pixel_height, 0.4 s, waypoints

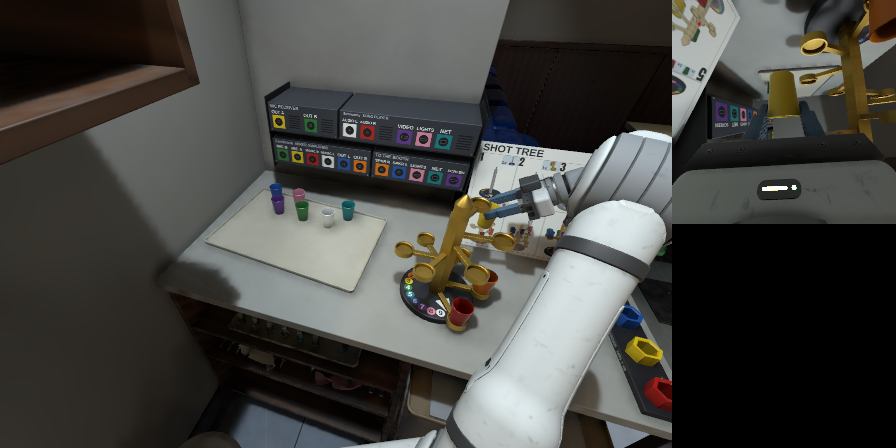R 370 432 587, -77 57 29, -35 0 -94, 42. Base. Head -6 39. Camera 621, 0 63 77, 100 0 0

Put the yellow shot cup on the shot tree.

R470232145500465501496 B500500500
